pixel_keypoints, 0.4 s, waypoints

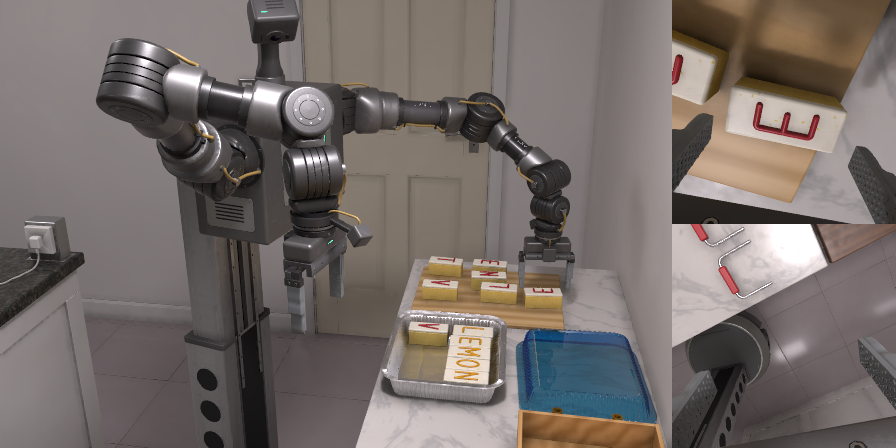R -26 122 1132, 3 93 35, -45 33 -83, 110. L 540 152 1956, 3 94 35, 99 1 -11, 105. Base. Camera 932, -3 -94 -35

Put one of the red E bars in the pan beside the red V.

R478509500 L708538505
